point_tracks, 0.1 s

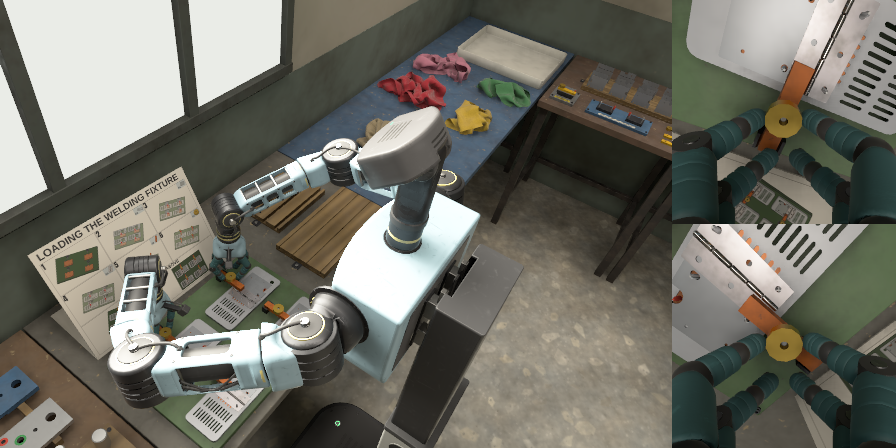R -284 125 1405, -10 71 70, -98 3 -18, 27, tips 18 -21 131, 19 22 131, -19 12 131, -19 -12 131. L -429 256 1254, -10 71 70, -23 67 -71, 25, tips 19 20 131, 19 -21 132, -19 -12 131, -19 12 131. Base. Camera 1139, 10 -70 -70
0: (228.0, 238.7, 1.321)
1: (238.6, 268.8, 1.409)
2: (220.9, 269.6, 1.401)
3: (0.018, -0.021, 0.131)
4: (0.019, 0.022, 0.131)
5: (-0.019, 0.012, 0.131)
6: (-0.019, -0.012, 0.131)
10: (149.6, 299.0, 1.170)
11: (152.5, 336.8, 1.238)
12: (161.3, 321.5, 1.270)
13: (0.019, 0.020, 0.131)
14: (0.019, -0.021, 0.132)
15: (-0.019, -0.012, 0.131)
16: (-0.019, 0.012, 0.131)
base: (0.000, 0.000, 0.000)

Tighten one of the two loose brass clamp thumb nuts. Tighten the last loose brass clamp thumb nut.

0: (228.0, 238.7, 1.321)
1: (238.6, 268.8, 1.409)
2: (221.0, 269.6, 1.401)
5: (-0.019, 0.007, 0.131)
6: (-0.019, -0.007, 0.131)
10: (149.6, 299.0, 1.170)
11: (152.7, 336.4, 1.239)
12: (161.1, 321.9, 1.270)
13: (0.019, 0.019, 0.131)
14: (0.019, -0.020, 0.131)
15: (-0.019, -0.007, 0.131)
16: (-0.019, 0.007, 0.131)
